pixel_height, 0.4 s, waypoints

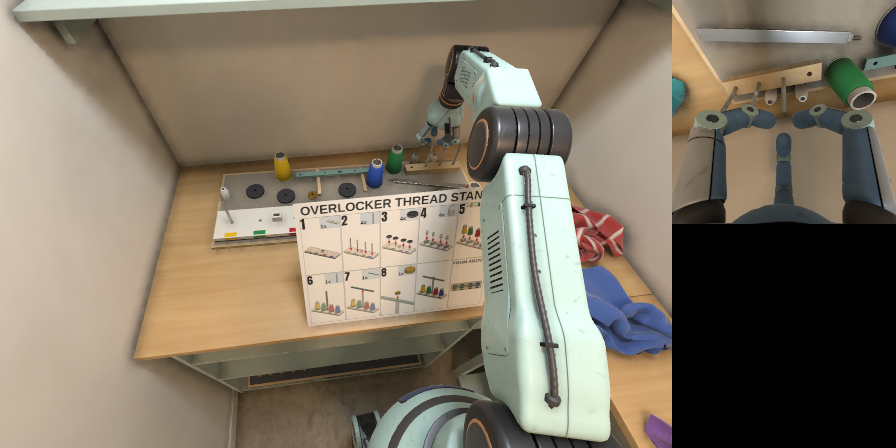R 288 577 720, 1 98 20, -81 -11 58, 21, tips 0 -19 133, 16 9 133, -16 9 132. Base. Camera 707, 0 81 59, 100 0 0

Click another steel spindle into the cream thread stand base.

R427159054501500499501t500499500i500500500m500500500 B500500500
